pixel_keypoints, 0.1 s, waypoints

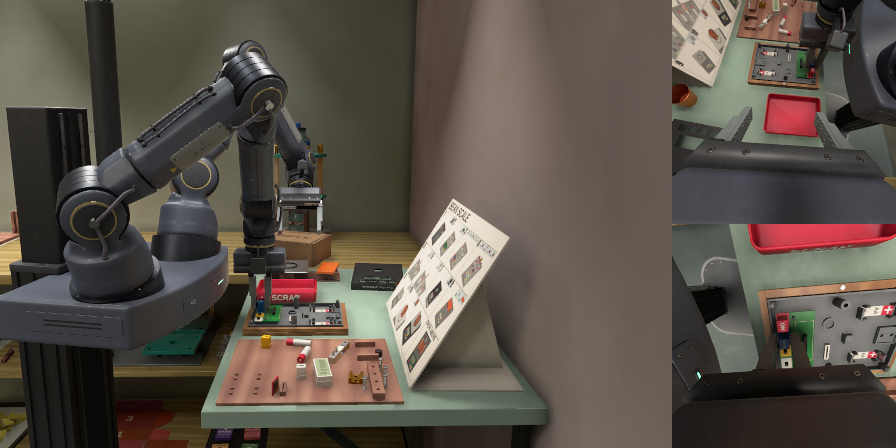R -169 175 1214, -1 98 19, 100 0 4, 19. L -94 13 1403, 2 83 -56, -100 0 -3, 90. Base. Camera 443, 1 -98 -19

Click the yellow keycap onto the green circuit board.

R423528495416606495433605495 L464451499442506500484506500 B500500500
